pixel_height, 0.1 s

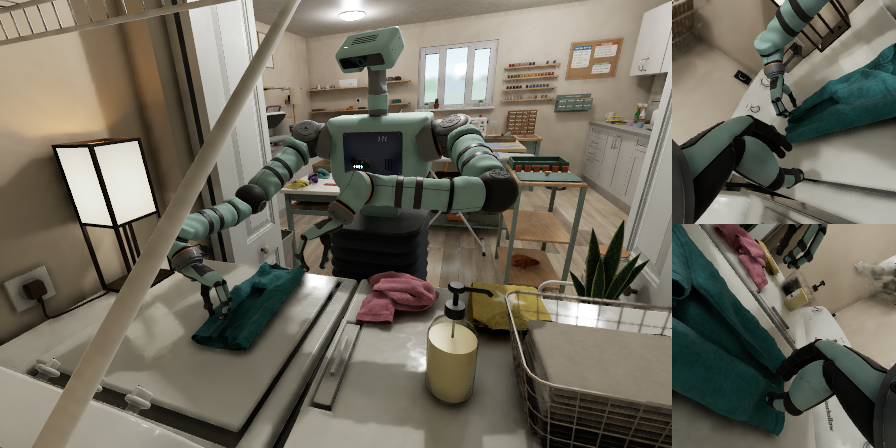R -284 415 600, 7 96 -26, 86 -18 -47, 26, tips 13 22 104, 18 58 105, 3 61 105. L -69 344 661, -11 98 -18, 92 17 37, 26, tips 13 -20 105, 18 -59 105, 3 -59 105. Base. Camera 470, -2 35 94, 100 6 0

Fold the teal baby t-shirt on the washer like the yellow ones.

R216305068500500500505t500497500i500501500m500500501 L313264126t500500500i500500500m500500500 B500500500
